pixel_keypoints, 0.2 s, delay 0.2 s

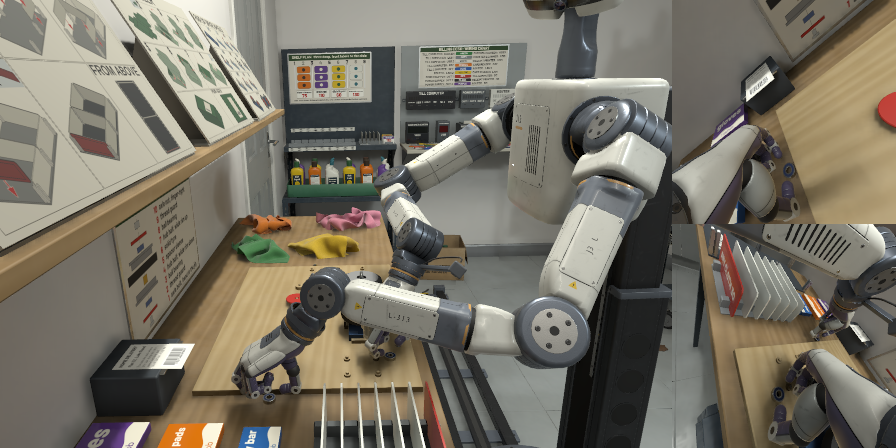R 100 243 899, 3 95 30, -74 22 -64, 21, tips 16 21 106, 17 71 107, 6 44 73, -10 40 65, -21 39 59. L -113 291 802, 3 96 29, 100 -4 2, 21, tips 16 -21 106, 17 -71 108, 6 -44 74, -10 -41 66, -21 -39 59. Base. Camera 522, -2 -96 -29

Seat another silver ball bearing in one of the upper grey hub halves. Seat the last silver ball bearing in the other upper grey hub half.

R552615505557695502545705508t500504499i500497499m500500500r500500501l500500500 L428673506443765506424767506t501490500i500506500m500500500r500500500l499500500 B500500500
